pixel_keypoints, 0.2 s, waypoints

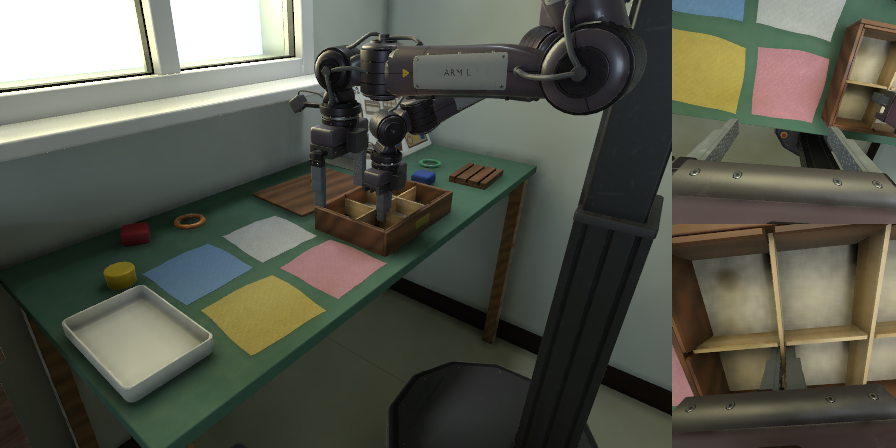R 111 -20 1027, 0 89 45, 65 -35 68, 4. L 8 -65 800, 0 89 45, 59 -37 72, 110. Base. Camera 482, 0 -89 -45

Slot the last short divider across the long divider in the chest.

R548414502541491496552482509 L503348501523430501482463501 B500500500
